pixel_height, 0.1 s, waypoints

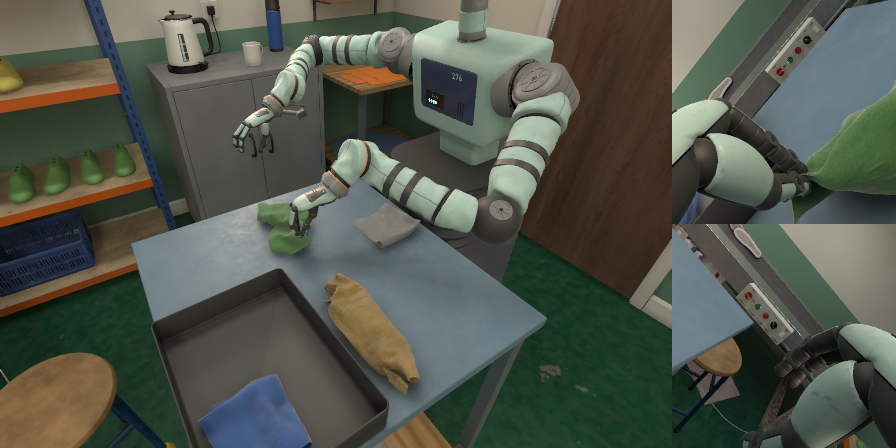R -238 457 951, -26 94 -22, -72 -34 -61, 50, tips 13 8 105, 18 70 105, 4 71 105. L -82 510 649, -20 97 -10, 87 22 44, 0, tips 14 -33 105, 18 -44 106, 5 -41 104. Base. Camera 576, -1 60 80, 100 1 0

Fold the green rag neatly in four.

R251152113503500498499t500501500i500499500m500499500 L307244046503502496500t502472486i498520490m499506497 B500500500
